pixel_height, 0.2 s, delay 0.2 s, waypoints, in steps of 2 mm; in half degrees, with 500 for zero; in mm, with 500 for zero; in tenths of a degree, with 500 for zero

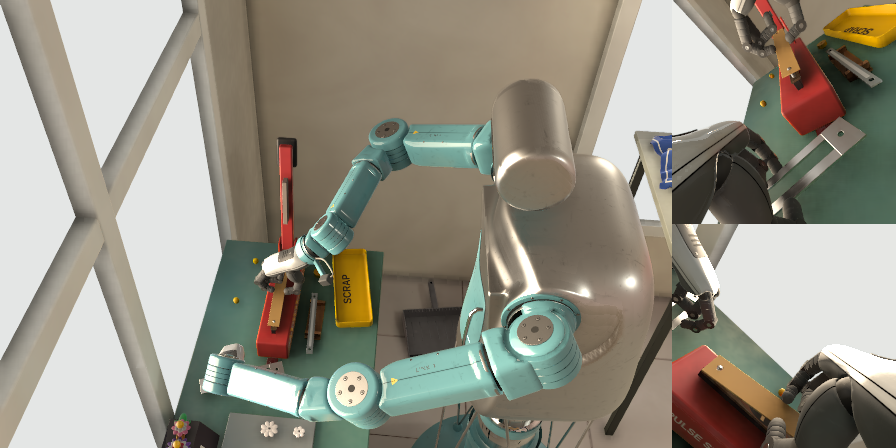R -126 1232 1031, -8 100 1, -99 -8 11, 11, tips 17 28 107, 18 62 108, 6 44 67. L -199 1306 848, 7 100 4, 23 2 -97, 18, tips 17 -24 106, 17 -69 108, 6 -45 63. Base. Camera 2119, 0 70 71, 100 0 0

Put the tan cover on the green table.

R278291444500499501496t500502499i501496499m500500500 L240379407500500500486t500494498i501508497m500500500 B500500500
